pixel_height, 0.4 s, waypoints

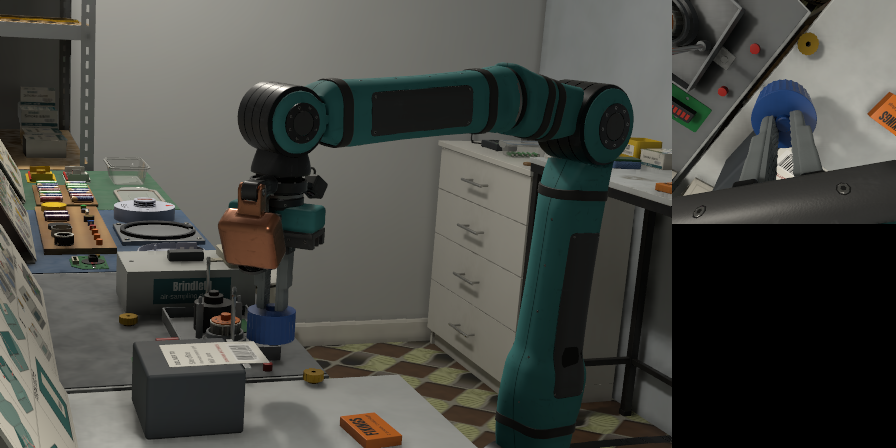R -57 349 1221, 0 100 0, 95 0 -30, 13. Base. Camera 465, 1 20 98, 100 -6 0

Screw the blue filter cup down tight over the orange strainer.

R258243175500429500487 B500500500
